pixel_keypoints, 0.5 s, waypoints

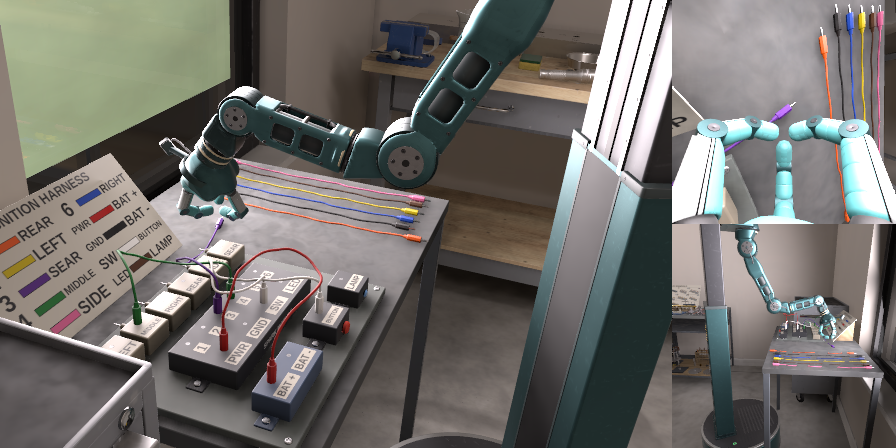R -213 -26 1219, -3 53 85, 89 -37 26, 14, tips 0 -16 136, 13 8 137, -13 7 137. Base. Camera 1397, 6 -89 -46

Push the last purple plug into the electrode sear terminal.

R374446532372506529392495530t500500500i500500500m500500500 B500500500
